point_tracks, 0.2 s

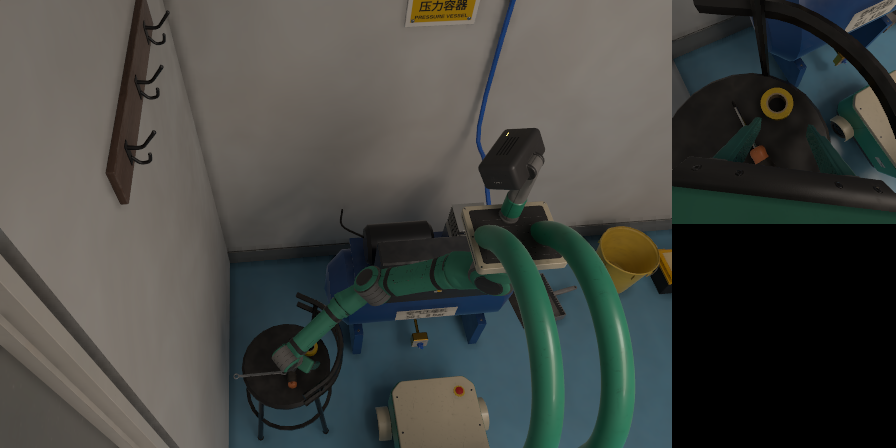R -112 510 2146, 21 23 95, 84 45 -29, 84. Camera 2543, 2 -58 -82
0: (297.1, 357.2, 2.032)
1: (294.4, 350.3, 2.161)
2: (317.0, 364.4, 2.131)

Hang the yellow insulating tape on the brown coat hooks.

0: (297.7, 354.2, 2.022)
1: (294.5, 346.4, 2.151)
2: (318.0, 359.4, 2.124)
